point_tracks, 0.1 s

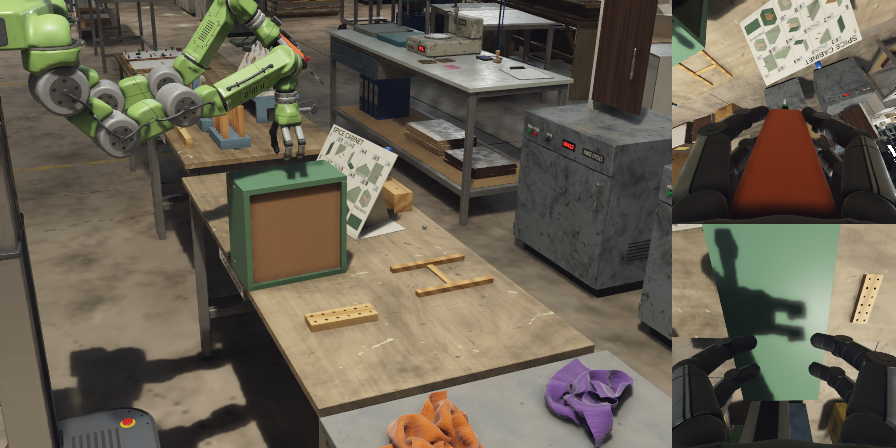R -133 -190 2085, 1 92 39, 40 35 -84, 55, tips 18 -35 135, 18 36 136, -18 36 136, -18 -36 136. L -122 -493 2259, 67 56 49, -8 -60 80, 34, tips 19 26 146, 18 -24 146, -18 -25 146, -18 26 146. Base. Camera 988, 0 -92 -39
0: (285.3, 111.3, 2.039)
1: (282.1, 150.4, 2.117)
2: (291.6, 157.8, 2.054)
3: (0.018, -0.035, 0.135)
4: (0.018, 0.036, 0.136)
5: (-0.018, 0.036, 0.136)
6: (-0.018, -0.036, 0.136)
10: (265.1, 29.7, 2.200)
11: (293.6, 53.4, 2.280)
12: (294.3, 61.2, 2.237)
13: (0.019, 0.026, 0.146)
14: (0.018, -0.024, 0.146)
15: (-0.018, -0.025, 0.146)
16: (-0.018, 0.026, 0.146)
base: (0.000, 0.000, 0.000)

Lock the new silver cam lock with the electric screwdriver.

0: (285.2, 111.1, 2.038)
1: (281.9, 150.3, 2.116)
2: (291.5, 157.7, 2.053)
10: (264.4, 40.2, 2.199)
11: (291.7, 65.9, 2.275)
12: (291.5, 72.2, 2.244)
13: (0.019, -0.006, 0.132)
14: (0.019, 0.019, 0.122)
15: (-0.017, 0.018, 0.124)
16: (-0.017, -0.018, 0.122)
